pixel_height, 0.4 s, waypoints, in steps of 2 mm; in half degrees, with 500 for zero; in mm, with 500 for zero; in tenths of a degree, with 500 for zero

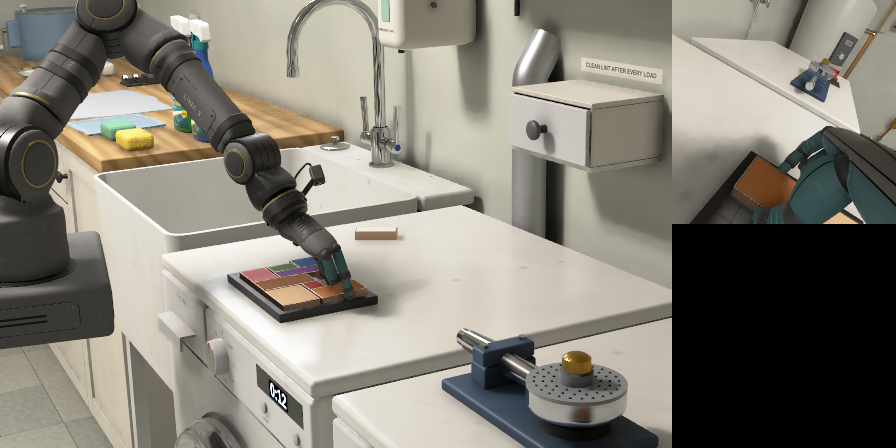R -13 498 1464, 32 94 14, 42 0 -91, 27, tips 13 11 104, 12 63 105, 5 38 53. Base. Camera 1373, -1 27 96, 100 4 0

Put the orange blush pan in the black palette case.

R339272447499495501512t500492500i500511500m500499505 B500500500
